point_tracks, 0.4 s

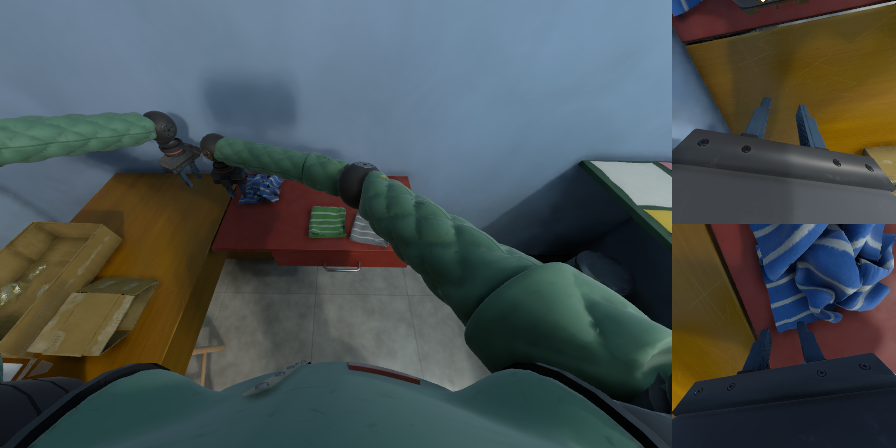R -384 -118 886, 2 62 79, 100 0 -2, 37. L -536 -167 844, 0 61 79, -39 73 -56, 36. Base. Head 0 52. Camera 1434, 1 -61 -79
0: (225.8, 168.8, 0.792)
1: (230.9, 193.3, 0.887)
2: (245.1, 193.3, 0.886)
10: (174.8, 151.0, 0.749)
11: (186.9, 183.3, 0.828)
12: (198.2, 174.1, 0.860)
base: (0.000, 0.000, 0.000)
head: (-0.001, 0.900)

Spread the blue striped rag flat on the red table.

0: (228.2, 174.2, 0.810)
1: (233.0, 197.6, 0.905)
2: (246.9, 197.6, 0.904)
head: (0.001, 0.899)
